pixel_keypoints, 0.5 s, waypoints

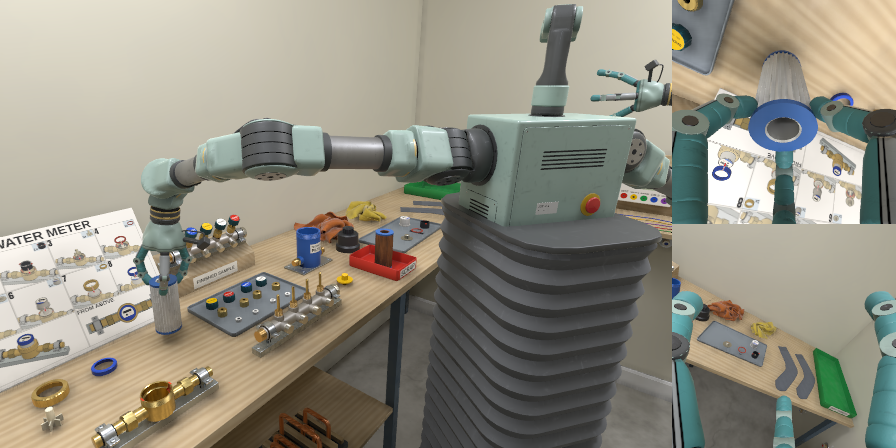R 774 -372 1186, -82 -12 57, 58 -26 78, 142, tips 0 -82 147, 71 41 147, -71 41 147. L -391 131 909, -17 93 32, 39 36 -85, 51, tips 0 34 146, 30 -17 146, -28 -16 146. Base. Camera 575, 0 -95 -33

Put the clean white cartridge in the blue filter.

R810307500757311500761310500 L349432520347513527349500515t500485495i480512492m519510492 B500500500
